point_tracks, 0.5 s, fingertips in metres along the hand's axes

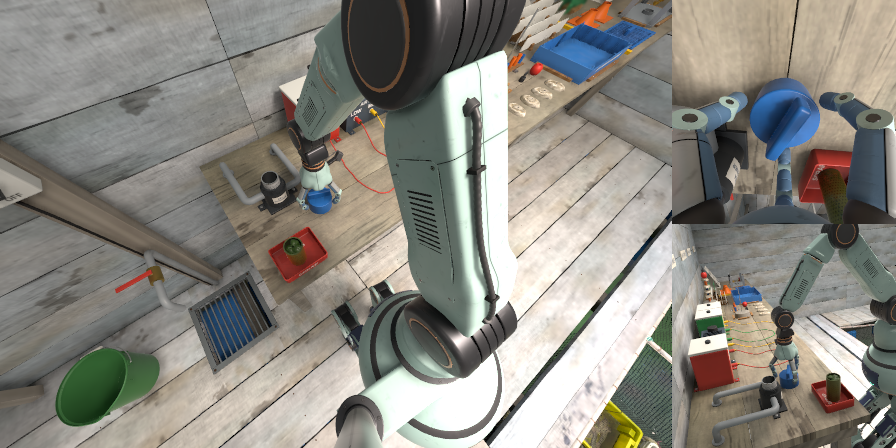R -55 -88 718, 2 46 89, 22 86 -45, 90, tips 0 -54 146, 46 26 146, -45 27 147. Base. Camera 645, 0 -46 -89
0: (314.0, 170.5, 0.612)
1: (314.7, 182.1, 0.743)
2: (321.2, 209.9, 0.693)
3 thumb: (0.000, -0.054, 0.146)
4 index: (0.046, 0.026, 0.146)
5 middle: (-0.045, 0.027, 0.147)
base: (0.000, 0.000, 0.000)

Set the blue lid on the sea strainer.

0: (314.6, 174.9, 0.628)
1: (315.2, 185.7, 0.759)
2: (321.5, 212.6, 0.710)
3 thumb: (0.000, -0.052, 0.146)
4 index: (0.045, 0.026, 0.146)
5 middle: (-0.045, 0.026, 0.147)
